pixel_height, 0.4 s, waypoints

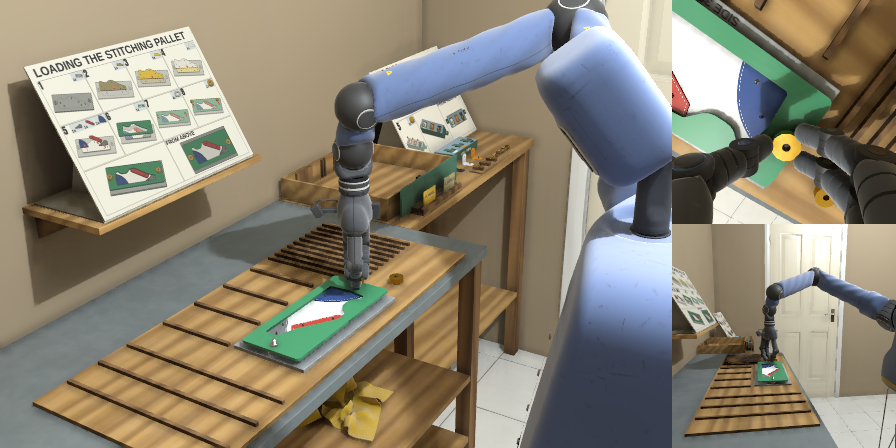R 15 765 1538, 0 100 -1, 5 1 100, 20, tips 0 -22 177, 15 20 178, -15 21 178. Base. Camera 826, -1 39 92, 100 3 0

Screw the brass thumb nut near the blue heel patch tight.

R355273060500581499482t500511496i500492497m500493497 B500500500
